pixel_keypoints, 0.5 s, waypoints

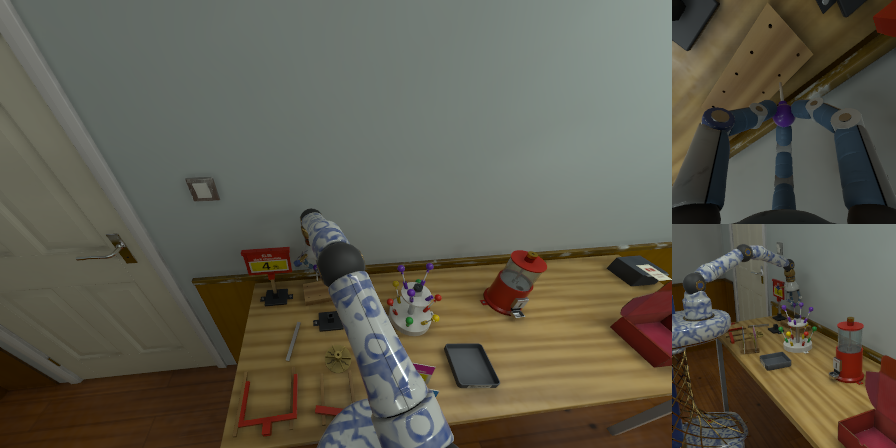R -80 168 954, 0 73 69, -42 -62 66, 19, tips 0 -17 146, 15 9 146, -15 9 146. Base. Camera 846, 0 -80 -59

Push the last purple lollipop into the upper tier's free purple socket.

R489526452490560464487552454t500506497i492496496m508495495
